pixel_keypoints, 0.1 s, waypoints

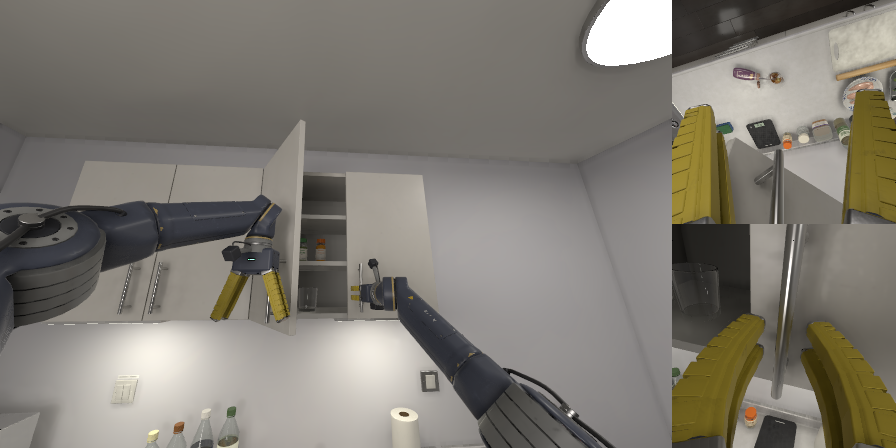R 90 251 816, -29 27 92, 96 8 28, 37. L -182 208 480, 0 96 -28, -100 3 9, 110. Camera 1583, 0 -96 28

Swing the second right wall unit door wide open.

R537601512519601516527601505 L420559500386642500444643500
